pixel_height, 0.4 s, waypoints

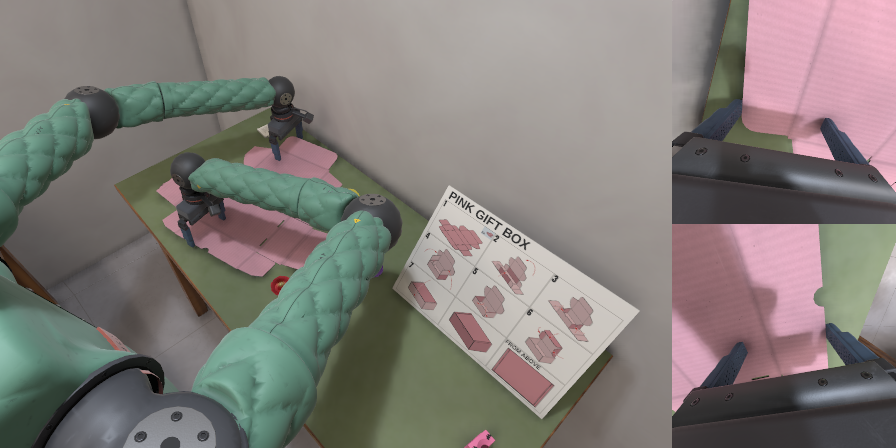R -378 937 794, -3 100 -5, -54 -6 -84, 110. L -174 939 1147, 2 100 5, -54 5 -84, 110. Base. Camera 959, -2 76 65, 100 2 0

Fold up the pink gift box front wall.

R206228018509500494500 L288146016491500506500
